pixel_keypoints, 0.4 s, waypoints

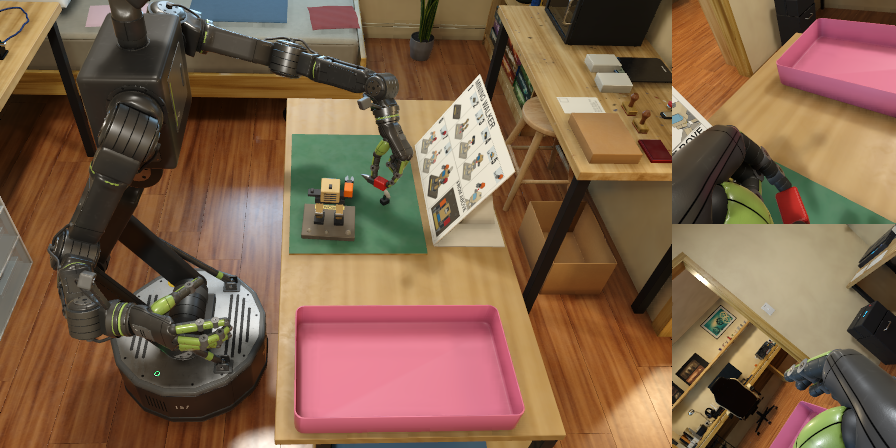R -224 140 1059, 85 -38 37, 53 56 -64, 96, tips 15 -12 123, 21 106 124, 4 106 125, -13 107 122, -28 104 102. L 116 -112 1479, -36 82 44, -79 -52 34, 16, tips 15 -25 124, 15 -66 126, 6 -45 62, -10 -43 55, -22 -42 51. Base. Camera 1963, 4 -70 -72

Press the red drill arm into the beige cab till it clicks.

R309661500362586500387648500 L551359483525415489529423490t501483496i503517495m500501501r500500500l500500500
